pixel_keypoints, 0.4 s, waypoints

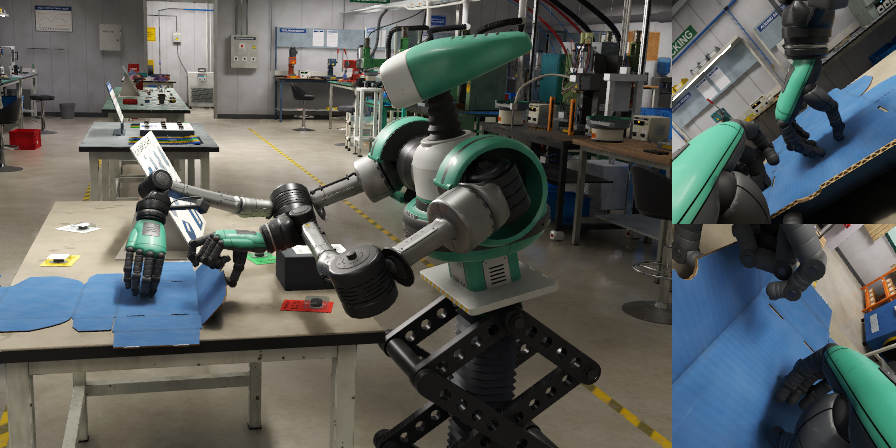R -375 131 1660, -18 97 16, 22 19 -95, 24, tips 10 27 123, 20 63 123, 4 70 125, -12 71 122, -28 73 109. L -259 103 1632, -57 82 4, 79 54 29, 30, tips 17 -15 107, 16 -77 107, 6 -44 74, -10 -40 66, -22 -39 60. Base. Camera 494, 3 -98 -20

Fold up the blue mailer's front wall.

R323525504315606506315617503t505498501i501506502m500499500r500500500l500500500 L369495474348582475328565476t499498499i500500500m500500500r500500499l500500500 B500500500
